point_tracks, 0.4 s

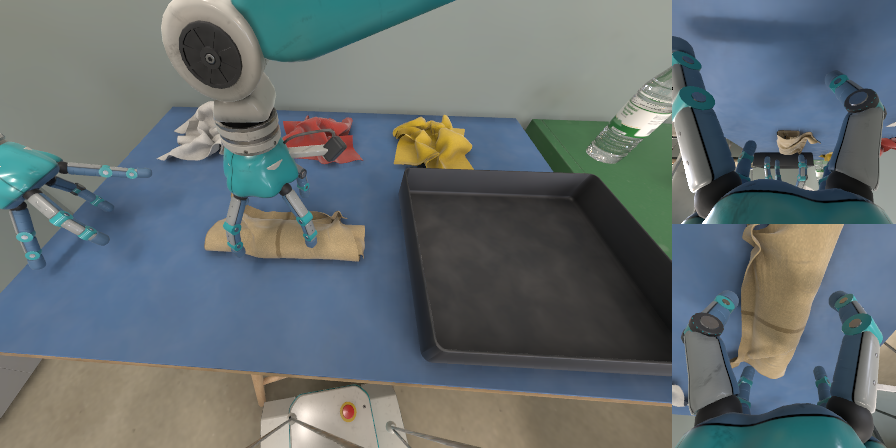R -88 -9 366, -1 63 77, -58 63 -52, 118, tips 0 -66 123, 66 0 123, 0 66 123, -65 0 123. L -351 -6 383, 46 58 68, -57 -39 72, 109, tips 0 62 123, 96 0 108, 0 -61 123, -94 0 111. Base. Head -9 52. Camera 343, 0 -62 -79
0: (253.3, 144.1, 0.273)
1: (304.6, 189.9, 0.402)
2: (236.0, 250.0, 0.330)
3: (0.000, -0.066, 0.123)
4: (0.066, 0.000, 0.123)
5: (0.000, 0.066, 0.123)
6: (-0.065, 0.000, 0.123)
10: (-7.7, 159.5, 0.302)
11: (104.9, 204.5, 0.430)
12: (97.3, 237.5, 0.336)
13: (0.000, 0.062, 0.123)
14: (0.096, 0.000, 0.108)
15: (0.000, -0.061, 0.123)
16: (-0.094, 0.000, 0.111)
base: (0.000, 0.000, 0.000)
head: (-0.150, 0.902)

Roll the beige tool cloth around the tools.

0: (255.0, 154.5, 0.283)
1: (311.6, 200.2, 0.406)
2: (231.3, 249.9, 0.346)
3: (0.000, -0.067, 0.123)
4: (0.067, 0.000, 0.123)
5: (0.000, 0.067, 0.123)
6: (-0.066, 0.000, 0.123)
10: (-7.8, 159.5, 0.302)
11: (104.8, 204.5, 0.430)
12: (97.2, 237.6, 0.336)
14: (0.096, 0.000, 0.109)
15: (0.000, -0.062, 0.123)
16: (-0.096, 0.000, 0.109)
